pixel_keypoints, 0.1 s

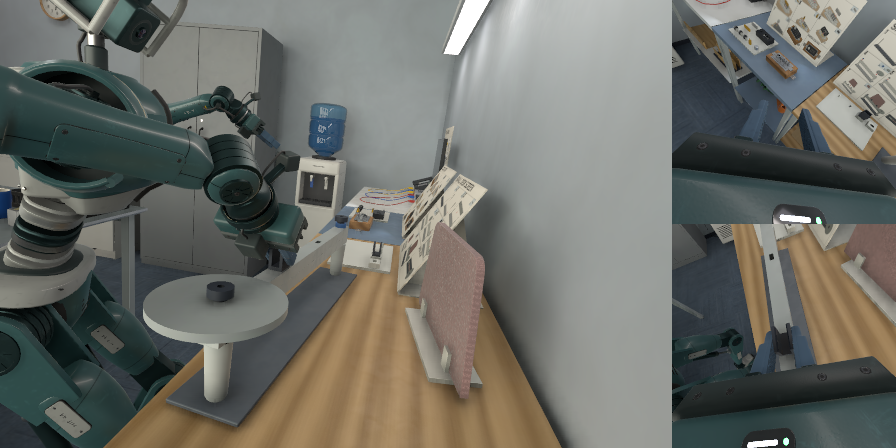R -86 48 597, 15 51 85, 95 17 -27, 22. L -209 -266 1272, 66 54 52, 47 24 -85, 44. Base. Camera 337, 11 -97 -22

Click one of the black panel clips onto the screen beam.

R420484503438543497450547507 L410342499441380499434378499 B500500500
